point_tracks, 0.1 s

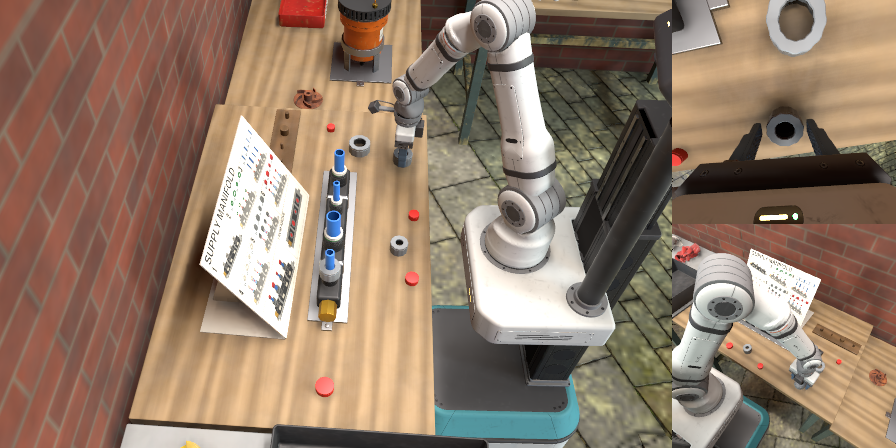R 180 -190 1753, 0 63 78, 16 -77 62, 64. Base. Camera 1276, 1 -63 -78
0: (406.0, 118.8, 1.659)
1: (400.5, 163.4, 1.727)
2: (403.6, 141.7, 1.779)
base: (0.000, 0.000, 0.000)

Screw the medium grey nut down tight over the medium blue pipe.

0: (405.6, 121.4, 1.667)
1: (400.1, 165.8, 1.734)
2: (403.2, 144.0, 1.786)
